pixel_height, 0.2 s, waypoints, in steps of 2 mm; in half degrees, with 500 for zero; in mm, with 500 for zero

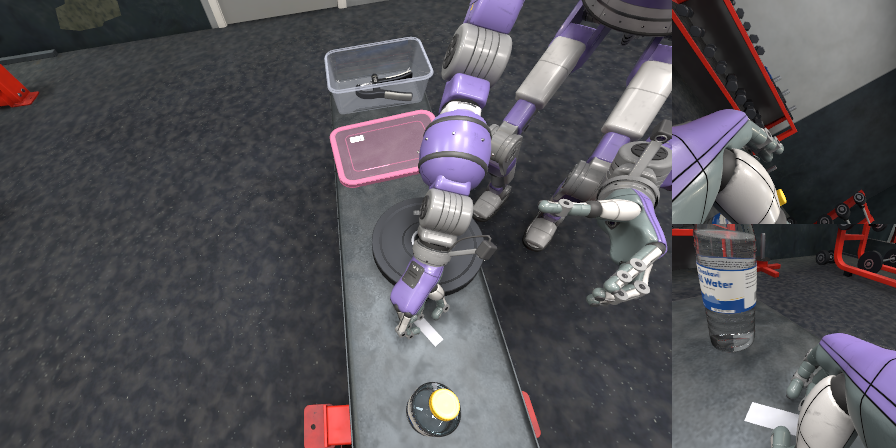R 91 632 167, 24 90 -36, -83 0 -55, 18, tips 17 24 106, 17 70 108, 6 44 75, -10 40 66. L 244 376 190, -96 -17 -22, -22 3 97, 96, tips 15 12 123, 21 -106 124, 4 -106 125, -13 -107 122. Camera 1081, -10 84 54, 99 12 0

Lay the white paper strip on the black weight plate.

R425327218500500500499t500500500i500499500m500500500r500500501 L577243353500500500500
